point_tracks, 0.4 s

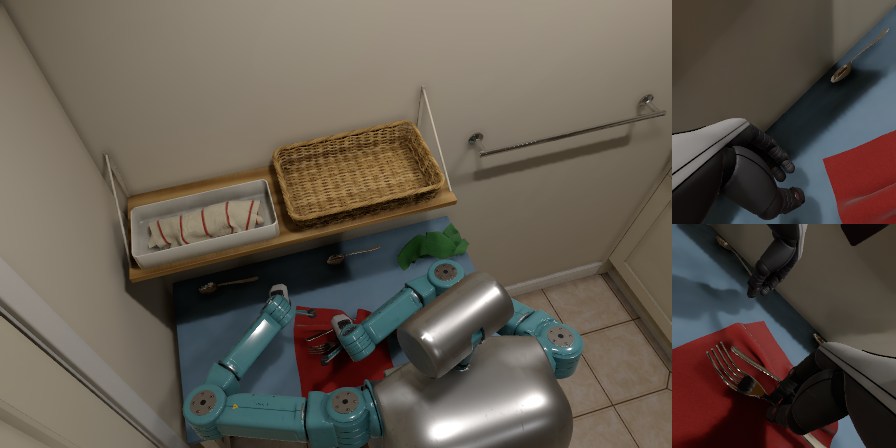R 16 331 1436, 4 61 79, -27 -75 60, 2, tips 15 37 125, 21 54 126, 5 56 125. L -151 249 1478, 3 58 81, 25 78 -57, 19, tips 15 -30 124, 21 -64 125, 4 -64 125. Base. Camera 1386, -3 -61 -79
0: (339.3, 319.9, 1.341)
1: (341.7, 343.0, 1.429)
2: (339.5, 336.0, 1.442)
3: (0.015, 0.037, 0.125)
4: (0.021, 0.054, 0.126)
5: (0.005, 0.056, 0.125)
10: (278.4, 288.5, 1.381)
11: (284.5, 314.0, 1.467)
12: (281.9, 302.2, 1.489)
13: (0.015, -0.030, 0.124)
14: (0.021, -0.064, 0.125)
15: (0.004, -0.064, 0.125)
base: (0.000, 0.000, 0.000)

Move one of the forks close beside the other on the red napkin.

0: (339.5, 322.6, 1.353)
1: (341.6, 345.0, 1.442)
2: (339.7, 338.7, 1.454)
3: (0.017, 0.051, 0.120)
4: (0.020, 0.043, 0.122)
5: (0.004, 0.051, 0.123)
10: (277.7, 288.6, 1.380)
11: (283.9, 314.2, 1.466)
12: (281.3, 302.2, 1.488)
14: (0.021, -0.063, 0.125)
